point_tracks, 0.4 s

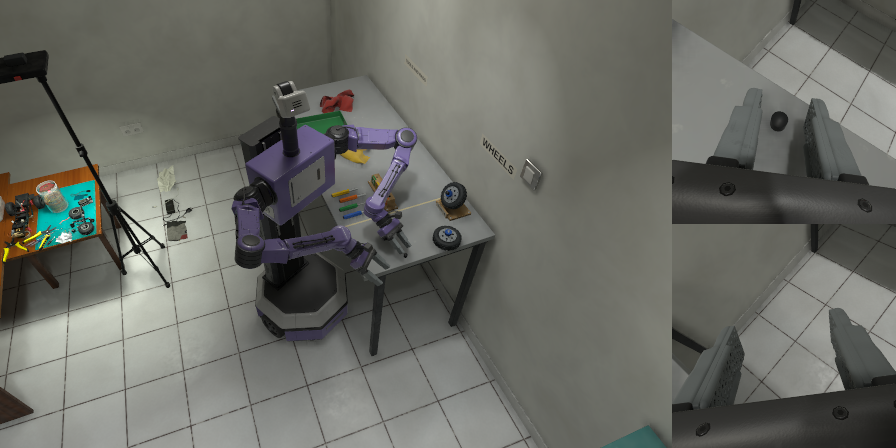R 169 184 1671, 74 64 22, -41 68 -60, 70. L 282 99 1879, 60 80 5, -69 55 -47, 36. Base. Camera 1523, -2 -66 -75
0: (357.3, 252.7, 1.644)
1: (385.2, 264.1, 1.698)
2: (376.7, 282.4, 1.644)
10: (385.9, 223.8, 1.873)
11: (399.0, 250.8, 1.865)
12: (407.3, 243.0, 1.892)
base: (0.000, 0.000, 0.000)

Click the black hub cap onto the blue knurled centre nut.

0: (357.3, 252.7, 1.645)
1: (385.2, 264.0, 1.698)
2: (376.7, 282.3, 1.644)
10: (387.5, 229.3, 1.886)
11: (400.6, 256.1, 1.879)
12: (408.8, 248.3, 1.905)
